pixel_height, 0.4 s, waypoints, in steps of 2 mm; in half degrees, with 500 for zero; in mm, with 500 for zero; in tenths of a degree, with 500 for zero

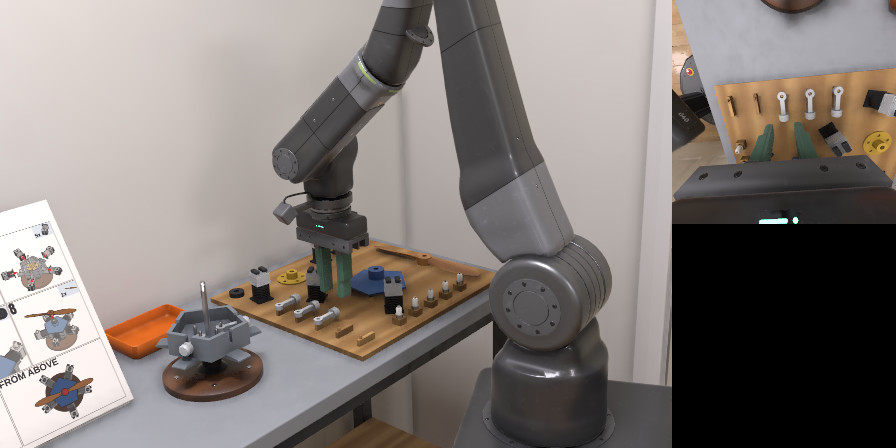R -33 537 1236, 0 100 0, -72 0 69, 29. Base. Camera 1424, -2 33 94, 100 6 0

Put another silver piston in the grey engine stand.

R335303428500499500500 B500500500
